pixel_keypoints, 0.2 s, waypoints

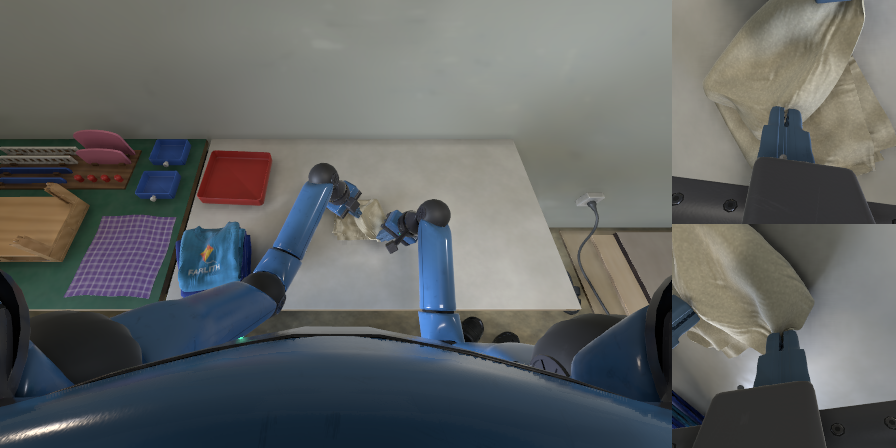R 142 36 847, -39 25 89, 78 60 17, 2. L 64 -36 884, 43 36 83, -59 81 -5, 2. Base. Camera 813, 0 -47 -88

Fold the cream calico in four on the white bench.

R565504502535511497543521499 L499454505513484505520474502 B500500500
